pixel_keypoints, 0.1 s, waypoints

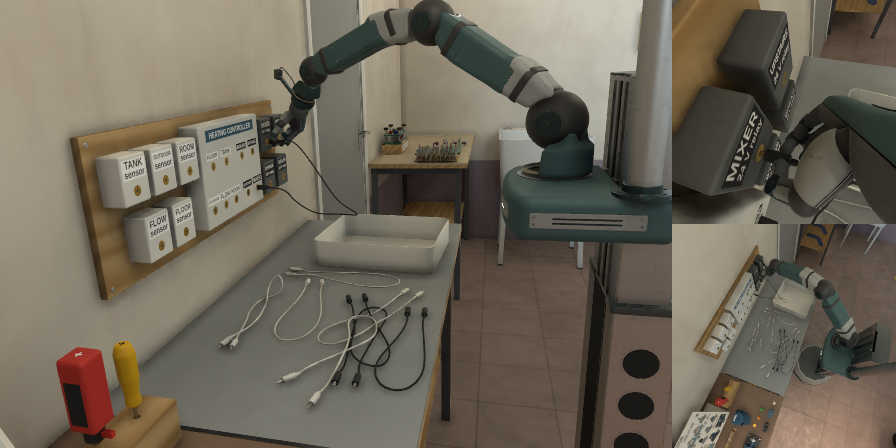R -173 -224 1502, -67 75 1, 28 25 93, 2, tips 18 34 106, 18 58 108, 7 45 63. Base. Camera 566, -5 -96 -28

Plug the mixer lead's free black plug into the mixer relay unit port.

R465332500435378503437381497t502521486i505479484m500500501 B500500500
